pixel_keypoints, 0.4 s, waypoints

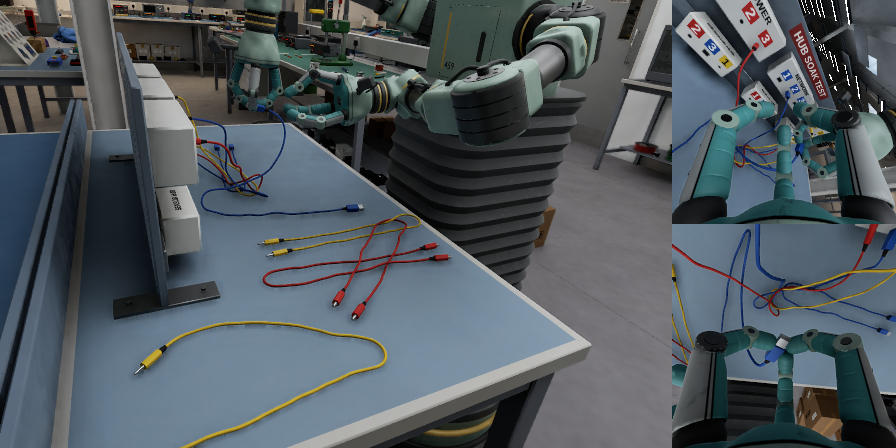R -171 -238 881, -17 89 43, -10 -45 89, 11, tips 0 -18 132, 9 6 131, -9 7 131. L -80 -220 784, -95 16 -26, -2 -87 -49, 26, tips 0 21 146, 18 -11 147, -18 -10 146. Base. Camera 384, 8 -89 -46

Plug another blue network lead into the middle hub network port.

R415231498410325504410321492t500510494i500493498m500491497 L503298590445285593448324593t500500500i501500500m500500500 B500500500
